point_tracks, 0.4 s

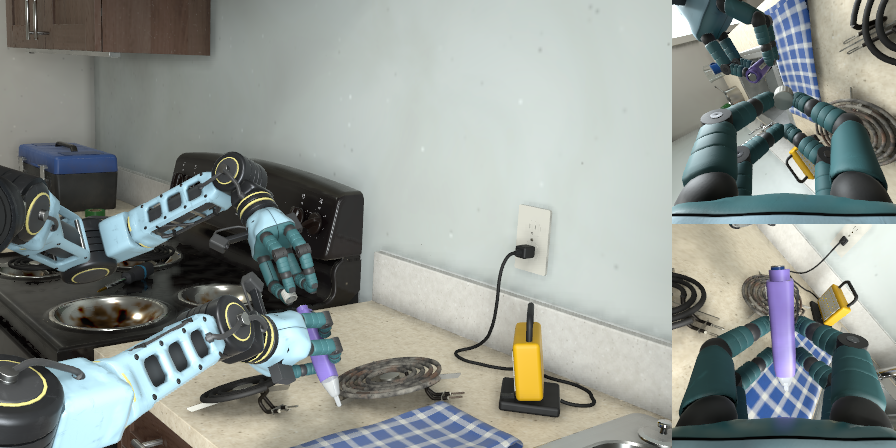R -24 167 1129, 50 22 84, 80 -48 -36, 16, tips 19 -17 130, 19 15 130, -19 17 131, -19 -16 130. L -53 90 1227, 45 74 -50, -14 61 78, 13, tips 19 14 130, 19 -15 131, -19 -5 130, -19 5 130. Camera 514, 4 -98 -19
0: (265.0, 339.6, 1.028)
1: (305.7, 354.7, 1.135)
2: (327.7, 343.0, 1.122)
3: (0.019, -0.017, 0.130)
4: (0.019, 0.015, 0.130)
5: (-0.019, 0.017, 0.131)
6: (-0.019, -0.016, 0.130)
10: (264.4, 224.0, 1.288)
11: (296.9, 292.1, 1.240)
12: (299.4, 279.5, 1.215)
13: (0.019, 0.014, 0.130)
14: (0.019, -0.015, 0.131)
15: (-0.019, -0.005, 0.130)
16: (-0.019, 0.005, 0.130)

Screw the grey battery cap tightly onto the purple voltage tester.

0: (261.2, 340.6, 1.031)
1: (307.8, 353.0, 1.134)
2: (320.4, 345.7, 1.127)
3: (0.019, 0.009, 0.118)
4: (0.018, -0.025, 0.102)
5: (-0.020, -0.026, 0.099)
6: (-0.020, 0.026, 0.098)
10: (268.7, 225.2, 1.258)
11: (300.0, 289.1, 1.194)
12: (301.4, 279.9, 1.180)
13: (0.019, 0.000, 0.124)
14: (0.019, 0.007, 0.121)
15: (-0.019, 0.014, 0.119)
16: (-0.019, -0.015, 0.119)
